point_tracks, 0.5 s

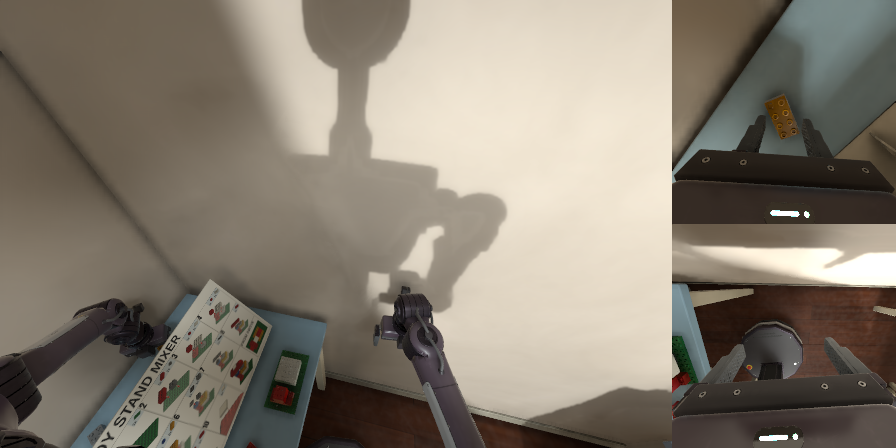R 178 351 688, 0 74 68, 99 7 -8, 110. L -573 412 773, -5 67 74, 92 -26 29, 50. Base. Camera 871, 0 -73 -68
0: (403.6, 324.2, 0.606)
1: (373.2, 339.9, 0.692)
2: (418.0, 344.7, 0.683)
10: (141.0, 336.5, 0.684)
11: (173.5, 343.2, 0.783)
12: (149.6, 352.1, 0.763)
base: (0.000, 0.000, 0.000)

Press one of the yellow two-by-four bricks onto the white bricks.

0: (403.6, 324.3, 0.606)
1: (373.2, 339.9, 0.692)
2: (418.0, 344.7, 0.683)
10: (147.2, 339.7, 0.697)
11: (175.0, 341.5, 0.806)
12: (153.2, 358.6, 0.767)
base: (0.000, 0.000, 0.001)
